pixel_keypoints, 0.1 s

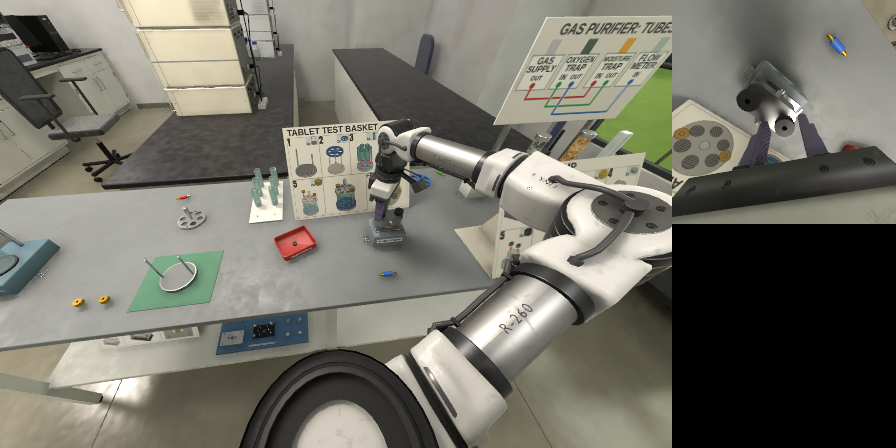R 132 -35 653, 0 70 72, -49 63 -61, 39. Base. Camera 558, 0 -70 -72

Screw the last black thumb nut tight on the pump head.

R551429500548471504539491496 B500500500
